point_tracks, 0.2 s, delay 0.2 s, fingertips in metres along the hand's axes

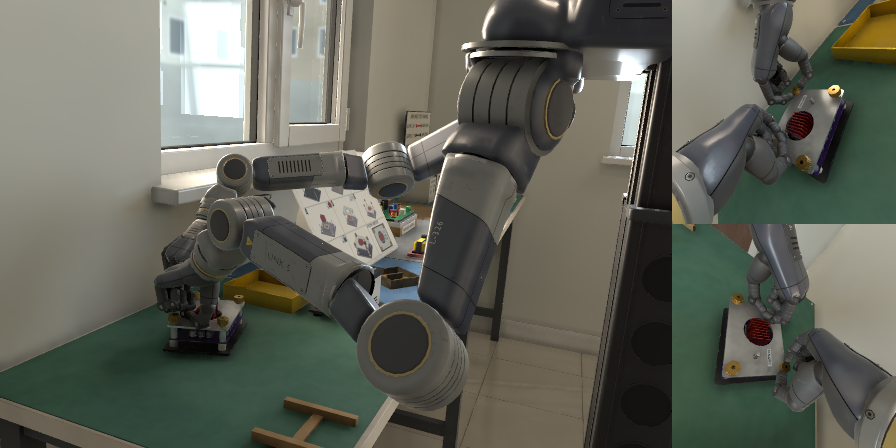R -245 133 973, -5 98 21, -54 15 -83, 6, tips 19 32 106, 18 62 108, 7 45 70, -10 42 62, -22 40 56. L -224 160 872, -14 95 28, 72 29 -63, 0, tips 17 -41 104, 20 -51 106, 7 -45 63, -10 -43 56, -22 -42 51. Base. Camera 386, 5 -98 -21
0: (193.0, 232.3, 0.948)
1: (198.7, 297.9, 0.984)
2: (187.3, 301.9, 0.962)
3 thumb: (0.019, 0.032, 0.106)
4 index: (0.018, 0.062, 0.108)
5 middle: (0.007, 0.045, 0.070)
6 ring: (-0.010, 0.042, 0.062)
7 little: (-0.022, 0.040, 0.056)
10: (196.1, 253.6, 0.839)
11: (194.1, 328.6, 0.866)
12: (186.9, 323.3, 0.878)
13 thumb: (0.017, -0.041, 0.104)
14 index: (0.020, -0.051, 0.106)
15 middle: (0.007, -0.045, 0.063)
16 ring: (-0.010, -0.043, 0.056)
17 little: (-0.022, -0.042, 0.051)
base: (0.000, 0.000, 0.000)

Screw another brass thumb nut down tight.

0: (192.2, 232.7, 0.948)
1: (197.2, 298.5, 0.982)
2: (187.2, 301.9, 0.963)
3 thumb: (0.006, 0.035, 0.105)
4 index: (0.029, 0.059, 0.107)
10: (195.2, 262.1, 0.841)
11: (194.1, 337.3, 0.866)
12: (186.8, 332.1, 0.879)
13 thumb: (0.018, -0.046, 0.104)
14 index: (0.021, -0.045, 0.104)
